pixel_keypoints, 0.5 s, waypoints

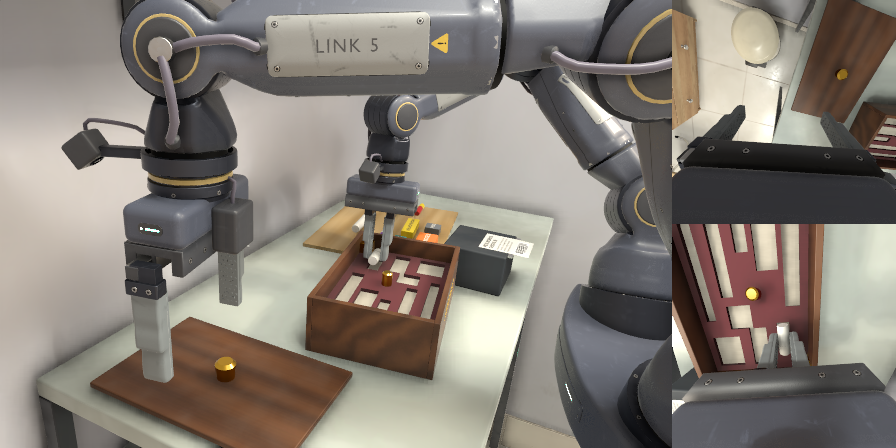R 66 46 847, -9 96 26, -96 -15 25, 16. L -117 85 437, -5 93 35, 26 -33 91, 110. Base. Camera 416, 5 -93 -35

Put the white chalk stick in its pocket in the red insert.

R547438506549545507530541505 L356446500397596500319712500 B500500500
